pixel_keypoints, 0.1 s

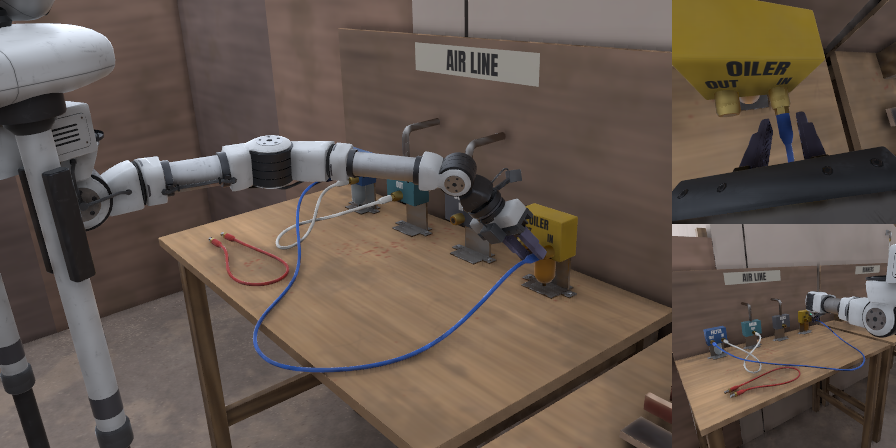R 382 57 1301, 70 67 26, 47 -16 -87, 31. Camera 680, -8 -92 -37

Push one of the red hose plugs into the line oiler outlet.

R642466499672531499691526499
